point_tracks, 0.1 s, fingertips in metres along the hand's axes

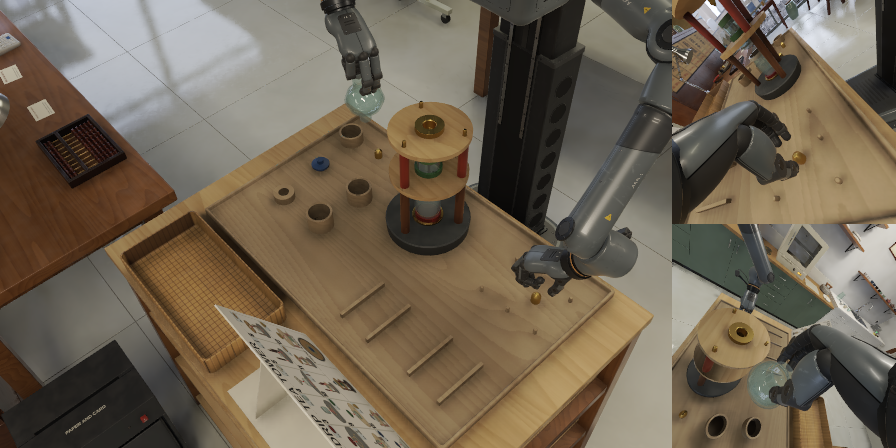R 53 -277 1270, 8 67 74, 36 67 -65, 35, tips 16 20 123, 26 72 125, 6 71 125, -13 42 57. L 407 119 1314, 9 65 75, 77 44 -47, 33, tips 17 -22 124, 26 -72 125, 6 -71 125, -13 -40 67. Base. Camera 1173, -9 -65 -75
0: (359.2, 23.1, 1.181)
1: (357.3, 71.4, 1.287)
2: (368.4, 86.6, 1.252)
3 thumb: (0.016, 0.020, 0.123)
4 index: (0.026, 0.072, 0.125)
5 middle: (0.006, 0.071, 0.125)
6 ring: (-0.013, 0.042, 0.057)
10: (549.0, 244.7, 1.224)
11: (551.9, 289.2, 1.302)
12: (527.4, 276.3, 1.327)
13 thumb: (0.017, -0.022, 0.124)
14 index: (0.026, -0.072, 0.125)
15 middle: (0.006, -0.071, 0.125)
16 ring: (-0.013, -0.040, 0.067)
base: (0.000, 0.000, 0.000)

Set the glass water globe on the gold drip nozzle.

0: (382.3, 9.2, 1.148)
1: (380.1, 61.9, 1.249)
2: (388.9, 73.0, 1.223)
3 thumb: (0.018, 0.036, 0.120)
4 index: (0.025, 0.062, 0.123)
5 middle: (0.006, 0.064, 0.122)
10: (549.1, 244.8, 1.224)
11: (552.0, 289.2, 1.302)
12: (527.6, 276.4, 1.327)
14 index: (0.026, -0.071, 0.125)
15 middle: (0.006, -0.071, 0.124)
16 ring: (-0.013, -0.040, 0.066)
